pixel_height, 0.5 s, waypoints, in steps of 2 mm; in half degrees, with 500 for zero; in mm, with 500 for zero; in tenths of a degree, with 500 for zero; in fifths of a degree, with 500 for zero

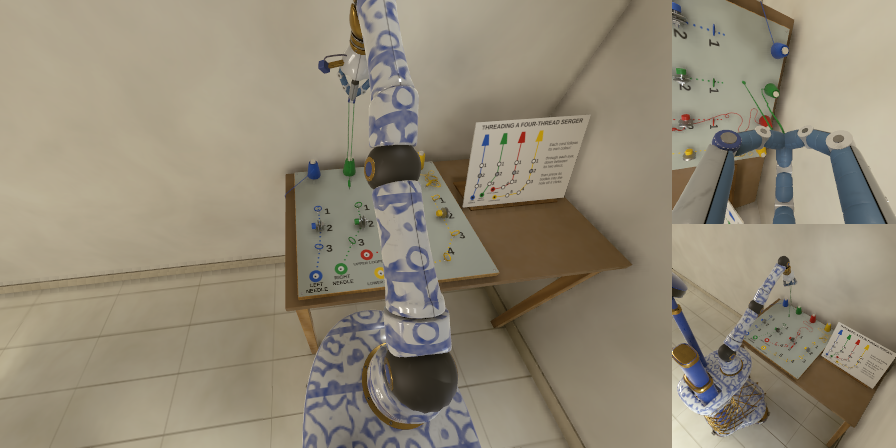R 47 307 705, -8 91 41, 18 -39 90, 0, tips 0 -6 135, 5 4 135, -6 4 135. Base. Head -6 51. Camera 1456, 0 78 62, 100 0 0

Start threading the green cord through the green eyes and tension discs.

R351095575500500500501t500507496i491494493m508496494 B500500500 E501500
